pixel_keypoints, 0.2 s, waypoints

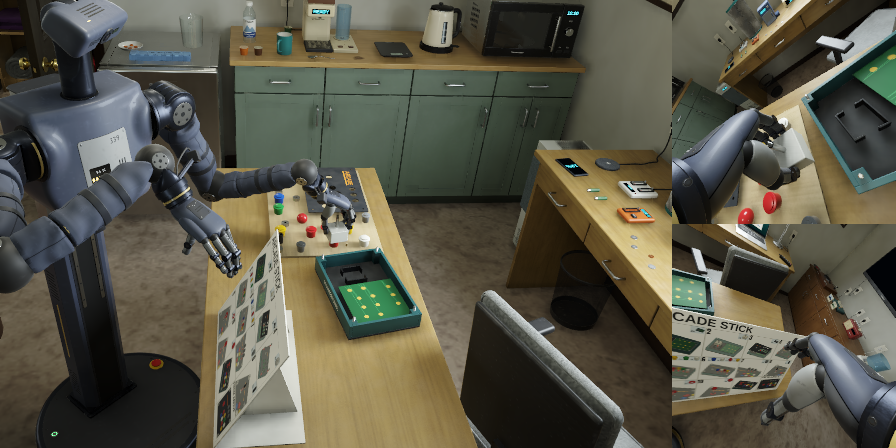R -252 68 1272, -6 83 55, 92 26 -29, 96, tips 15 -12 123, 21 106 124, 4 106 125, -13 107 122, -28 104 102. L 3 14 1848, -7 83 55, -94 13 -32, 48, tips 15 -14 124, 22 -77 125, 5 -77 125, -13 -77 121, -27 -87 110. Base. Camera 1130, 7 -83 -55

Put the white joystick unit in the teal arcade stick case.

R373474500351537500400561500t500500500 L511468477499522479517518477t502458486i499525494m500515496r500505499l500499500
